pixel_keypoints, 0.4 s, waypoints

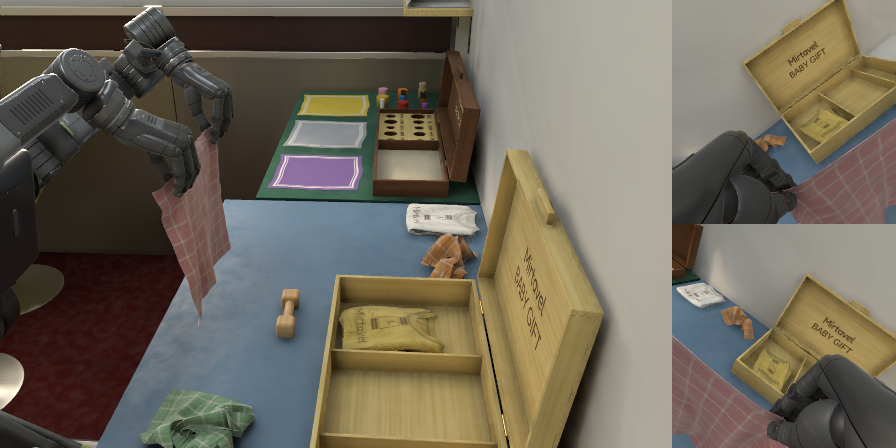R -250 -68 1049, 10 80 60, 99 -13 1, 0, tips 16 39 126, 22 51 126, 4 49 125, -13 47 122, -27 49 109. L -232 -165 1231, 7 94 32, -97 -1 25, 0, tips 15 -45 124, 21 -53 126, 3 -44 125, -13 -47 121, -28 -49 109. Base. Camera 1561, -1 -88 -47

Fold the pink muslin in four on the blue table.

R324340493337441493349439493t499507498i499494498m500500500r500500500l500500500 L368271501372368501382367501t505470484i498523490m502506496r500500500l500499500 B500500500
